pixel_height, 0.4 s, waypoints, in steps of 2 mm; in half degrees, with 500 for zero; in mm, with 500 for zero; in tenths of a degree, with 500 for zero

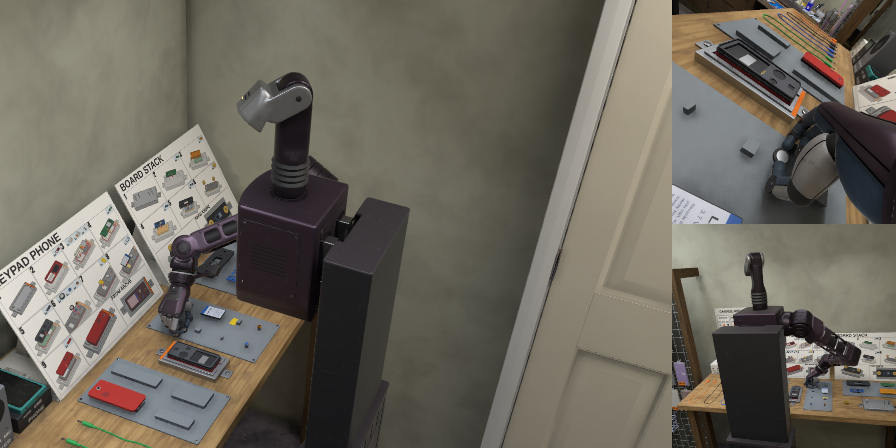R -258 1226 1423, 17 98 -6, -34 0 -94, 8, tips 14 24 90, 15 52 91, 5 37 59, -8 34 53, -18 33 48. Base. Camera 2077, 5 53 85, 100 -9 0

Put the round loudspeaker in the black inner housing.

R182330427500500500498t500501500i500498499m500500500r500501498l500500499 B500500500
